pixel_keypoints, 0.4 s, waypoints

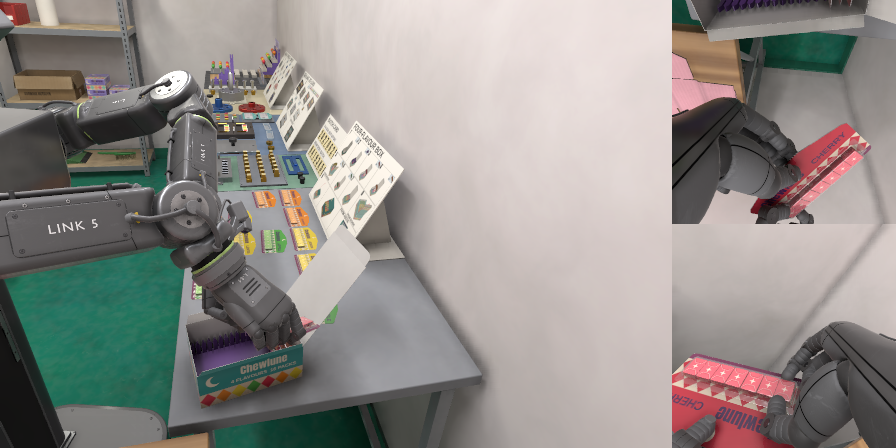R -77 147 558, 5 76 64, 85 30 -43, 8, tips 15 24 91, 15 52 92, 5 37 55, -9 36 49, -19 34 44. L -104 133 613, 82 37 -43, 33 -93 -18, 0, tips 13 -35 104, 19 -45 104, 6 -44 105, -8 -34 51, -17 -33 46. Base. Camera 643, 6 -87 -49

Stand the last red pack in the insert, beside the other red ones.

R425568503434657501448668504m500500500r500500500l500500500 L371579503430624504425643504t501488495i499505498m499506496r500500498l500500498 B500500500
